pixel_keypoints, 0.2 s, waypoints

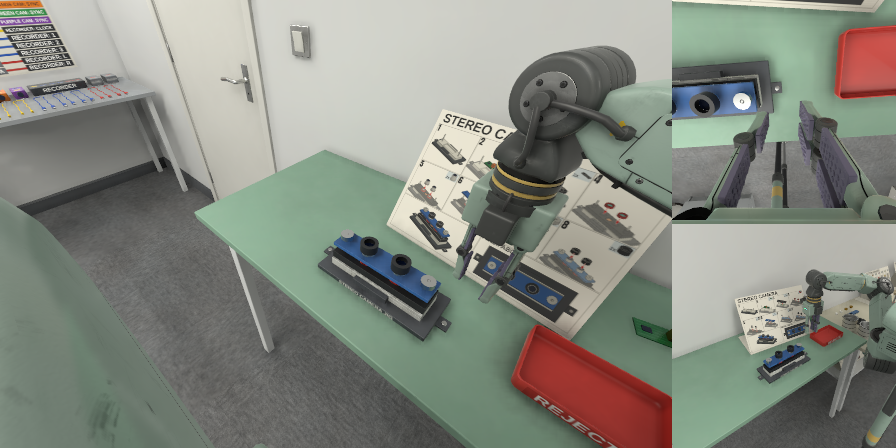R 203 74 401, 0 77 64, 69 46 -55, 34. Base. Camera 476, 0 -76 -64

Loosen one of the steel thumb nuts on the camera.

R653465537614544542637584522 B500500500
